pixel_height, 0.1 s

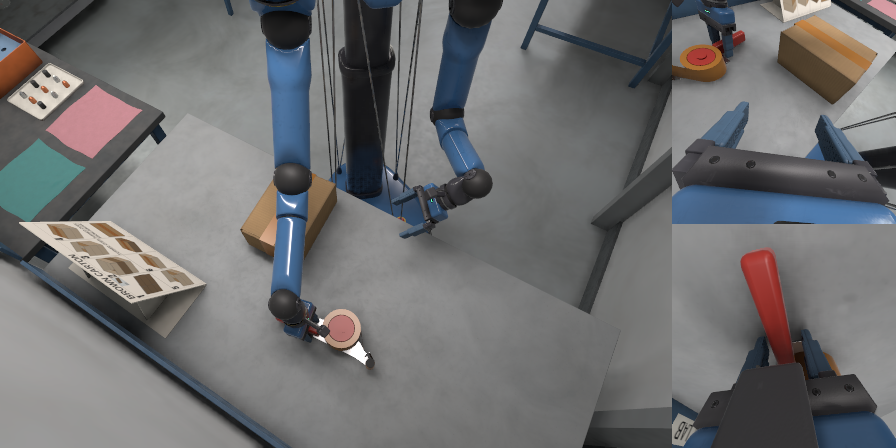R -134 1218 249, 18 98 -7, 35 0 94, 48. L 130 1062 520, -80 59 -12, -15 0 99, 94. Base. Camera 1239, -4 90 43, 100 5 0

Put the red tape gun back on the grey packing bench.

R309328024500500500500 L400217177 B500500500
